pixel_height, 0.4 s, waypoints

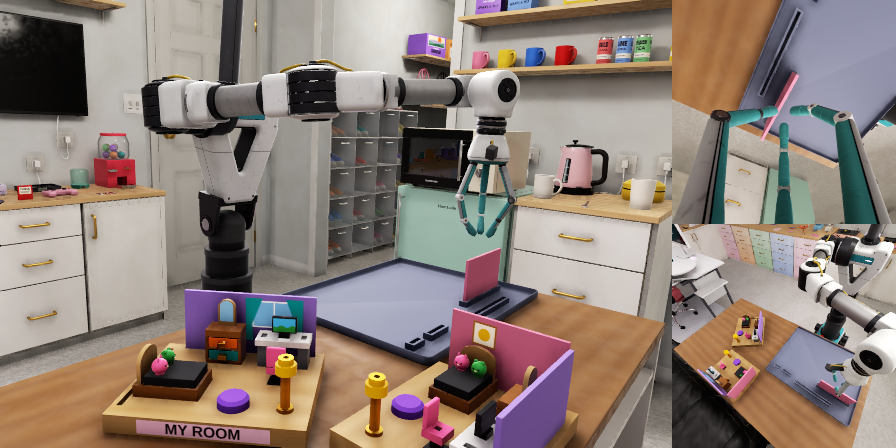R 318 216 1066, 0 100 0, -73 0 68, 22, tips 0 -18 199, 15 9 199, -15 9 199. Base. Camera 374, 1 20 98, 100 -3 0

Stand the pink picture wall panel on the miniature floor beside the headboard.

R484237138500496499499t500500500i500500500m500500500 B500500500
